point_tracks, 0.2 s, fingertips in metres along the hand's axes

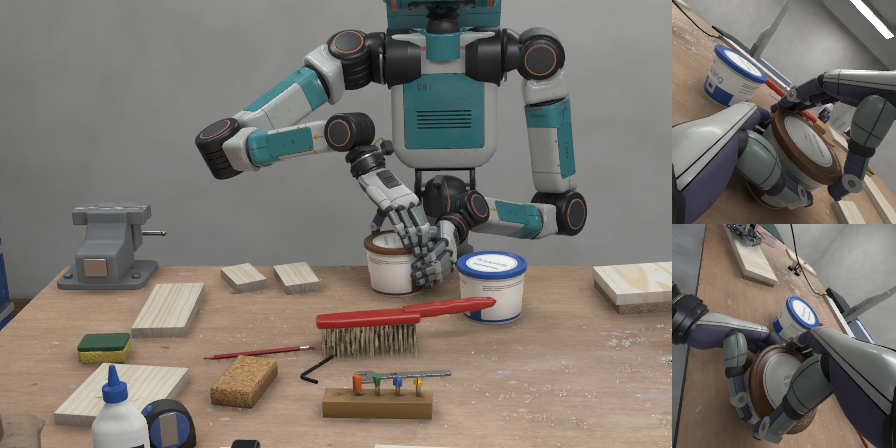R 118 33 1845, 5 95 30, 69 18 -70, 93, tips 15 -17 119, 22 107 117, 3 108 121, -13 109 118, -28 100 99. L 120 64 1852, -88 37 -28, -39 -27 88, 93, tips 15 9 123, 21 -102 119, 4 -101 123, -13 -98 120, -28 -96 102. Camera 1592, -5 -95 -31
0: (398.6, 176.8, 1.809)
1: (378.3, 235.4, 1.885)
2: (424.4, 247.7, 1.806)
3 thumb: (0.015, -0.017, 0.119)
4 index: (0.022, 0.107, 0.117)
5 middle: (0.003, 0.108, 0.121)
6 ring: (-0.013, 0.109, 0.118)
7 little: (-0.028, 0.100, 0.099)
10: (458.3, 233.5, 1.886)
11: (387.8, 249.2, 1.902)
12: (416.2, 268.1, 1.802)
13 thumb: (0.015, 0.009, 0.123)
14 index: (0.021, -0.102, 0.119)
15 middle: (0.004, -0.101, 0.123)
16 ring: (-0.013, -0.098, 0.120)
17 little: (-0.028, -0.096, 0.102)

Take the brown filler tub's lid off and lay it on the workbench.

0: (399.5, 177.6, 1.809)
1: (378.9, 235.8, 1.885)
2: (424.9, 248.7, 1.806)
3 thumb: (0.015, 0.009, 0.123)
4 index: (0.021, 0.090, 0.122)
5 middle: (0.005, 0.100, 0.122)
6 ring: (-0.012, 0.102, 0.121)
10: (458.1, 233.7, 1.886)
11: (389.1, 250.5, 1.896)
12: (414.7, 267.2, 1.808)
13 thumb: (0.020, -0.062, 0.107)
14 index: (0.021, -0.068, 0.121)
15 middle: (0.005, -0.075, 0.122)
16 ring: (-0.012, -0.089, 0.121)
17 little: (-0.028, -0.096, 0.101)
